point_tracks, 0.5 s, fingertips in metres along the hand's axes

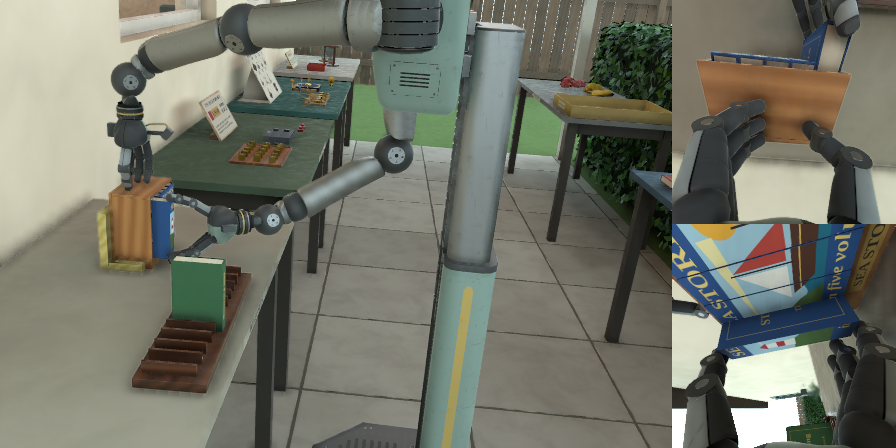R -377 12 1556, -90 9 -43, -1 97 22, 119, tips 0 -75 144, 23 81 143, 0 62 150, -23 62 150. L -480 -106 1579, -7 93 35, -7 35 -93, 42, tips 0 31 145, 23 -29 147, 0 -29 147, -23 -29 146. Base. Camera 682, 6 -94 -35
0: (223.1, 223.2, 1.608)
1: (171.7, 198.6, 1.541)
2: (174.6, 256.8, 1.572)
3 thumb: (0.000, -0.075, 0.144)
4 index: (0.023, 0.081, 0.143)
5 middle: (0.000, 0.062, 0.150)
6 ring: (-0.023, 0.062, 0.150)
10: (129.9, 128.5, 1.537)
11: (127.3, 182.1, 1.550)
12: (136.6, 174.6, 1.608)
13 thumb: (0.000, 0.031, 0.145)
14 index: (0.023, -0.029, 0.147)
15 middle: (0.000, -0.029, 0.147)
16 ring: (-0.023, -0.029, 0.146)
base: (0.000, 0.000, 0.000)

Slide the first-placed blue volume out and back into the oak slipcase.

0: (223.2, 223.4, 1.608)
1: (171.9, 202.3, 1.543)
2: (174.6, 253.8, 1.571)
3 thumb: (0.000, -0.075, 0.146)
4 index: (0.023, 0.081, 0.144)
5 middle: (0.000, 0.060, 0.150)
6 ring: (-0.023, 0.060, 0.150)
10: (130.1, 131.6, 1.539)
11: (128.0, 185.2, 1.554)
12: (137.3, 177.2, 1.612)
14 index: (0.023, -0.029, 0.146)
15 middle: (0.000, -0.030, 0.147)
